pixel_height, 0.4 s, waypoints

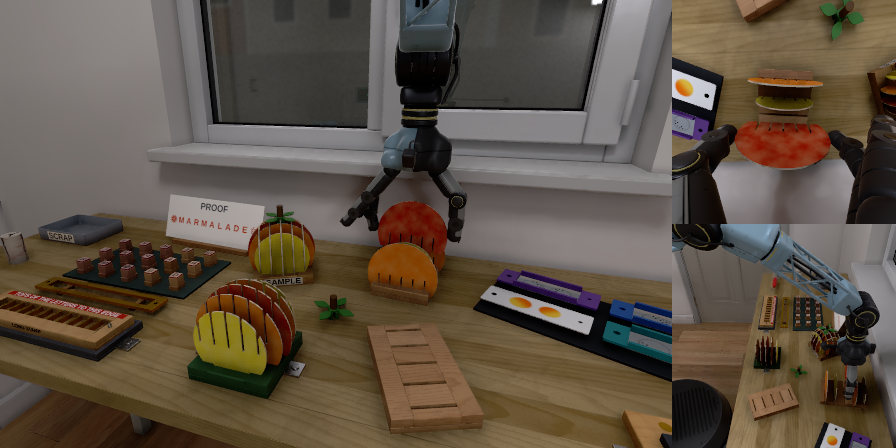R 138 235 641, 0 100 0, -93 0 38, 123, tips 0 -76 176, 30 115 165, 0 71 178, -30 112 167. Camera 344, 0 34 94, 100 0 0

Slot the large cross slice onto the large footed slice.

R398191179500521500485t500504501i500502499m500495501r500500500
